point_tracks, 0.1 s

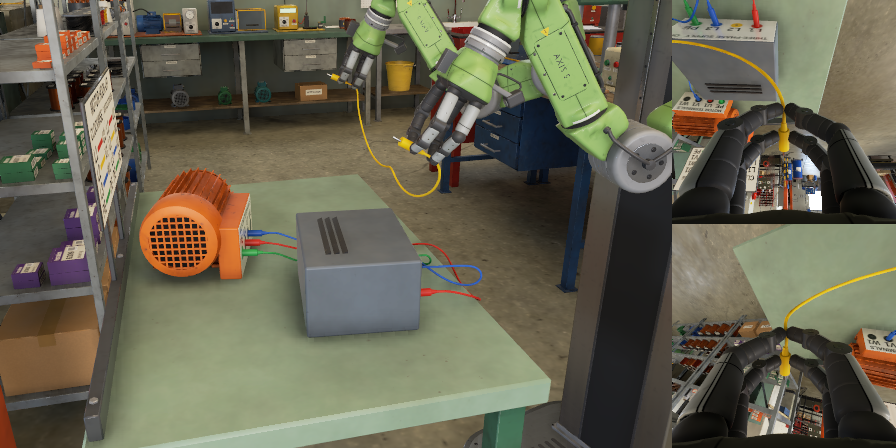R 30 -348 1499, -40 70 59, -4 63 -78, 0, tips 18 -5 148, 18 10 147, -18 13 146, -18 -11 146. L 130 -110 908, -48 83 27, 12 37 -92, 0, tips 19 8 147, 18 -9 147, -18 -12 146, -18 13 146. Base. Camera 558, -1 -93 -37
0: (369.0, 34.3, 1.429)
1: (347.7, 76.5, 1.507)
2: (347.5, 80.2, 1.492)
3: (0.018, -0.005, 0.148)
4: (0.018, 0.010, 0.147)
5: (-0.018, 0.013, 0.146)
6: (-0.018, -0.011, 0.146)
10: (469.2, 73.3, 0.876)
11: (426.3, 149.1, 0.899)
12: (422.8, 145.6, 0.917)
13: (0.019, 0.008, 0.147)
14: (0.018, -0.009, 0.147)
15: (-0.018, -0.012, 0.146)
16: (-0.018, 0.013, 0.146)
base: (0.000, 0.000, 0.000)

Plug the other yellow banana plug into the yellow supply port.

0: (368.9, 34.3, 1.429)
1: (347.7, 76.5, 1.508)
2: (347.5, 80.3, 1.492)
3: (0.018, 0.007, 0.141)
4: (0.018, -0.006, 0.140)
5: (-0.018, 0.001, 0.141)
6: (-0.018, 0.000, 0.141)
10: (469.0, 73.3, 0.876)
11: (426.2, 149.0, 0.899)
12: (422.7, 145.5, 0.917)
13: (0.019, -0.003, 0.142)
14: (0.018, 0.007, 0.140)
15: (-0.018, 0.000, 0.141)
16: (-0.018, 0.000, 0.141)
